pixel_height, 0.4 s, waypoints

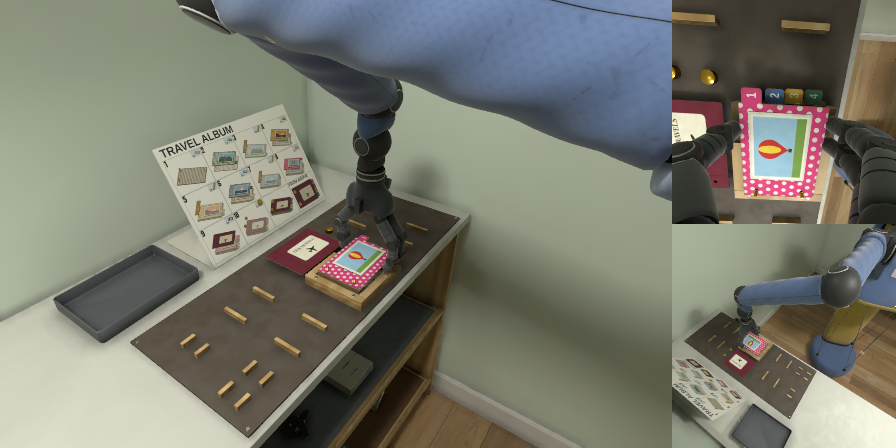R 71 585 818, 0 100 0, 80 0 -60, 106, tips 0 -67 177, 15 62 178, -15 62 178. Base. Camera 633, 0 53 85, 100 0 0

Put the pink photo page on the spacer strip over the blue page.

R367250046500500500509t500495500i500505500m500505500 B500500500
